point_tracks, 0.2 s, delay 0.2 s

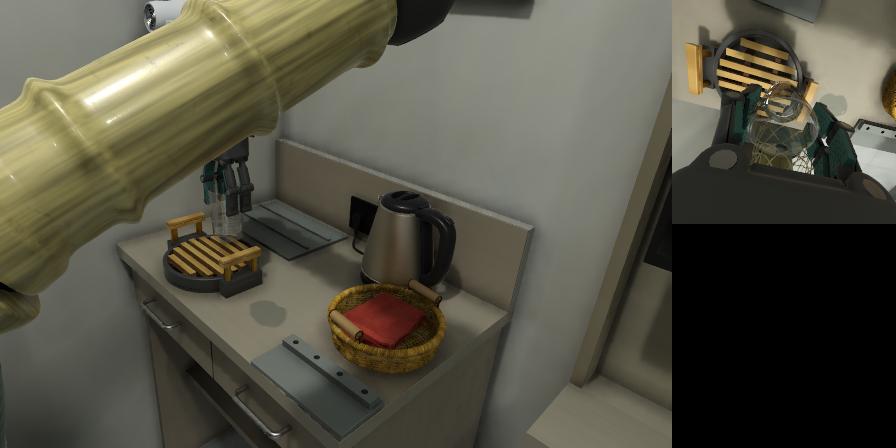R -209 -46 927, -5 91 40, 69 32 -64, 65. Base. Camera 528, 5 -91 -42
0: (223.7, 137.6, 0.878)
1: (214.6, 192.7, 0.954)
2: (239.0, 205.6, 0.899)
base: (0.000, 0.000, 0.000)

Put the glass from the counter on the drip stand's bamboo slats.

0: (204.9, 143.7, 0.918)
1: (198.3, 196.3, 0.993)
2: (219.2, 208.1, 0.942)
